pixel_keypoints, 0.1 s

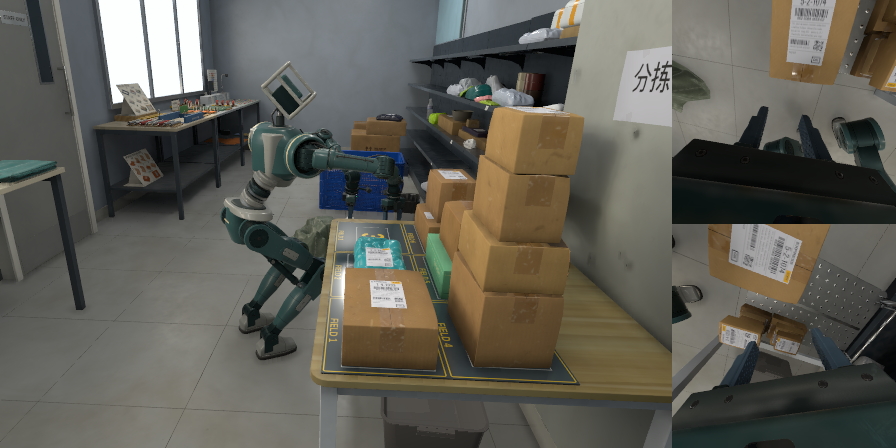R 274 -7 2136, -1 95 30, 84 -16 52, 74. L 75 -52 2231, -3 86 51, -13 50 -86, 44. Base. Camera 1307, 3 -94 -34

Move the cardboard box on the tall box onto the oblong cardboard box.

R559473506551511505564505508 L515465504513501503514492504 B500500500
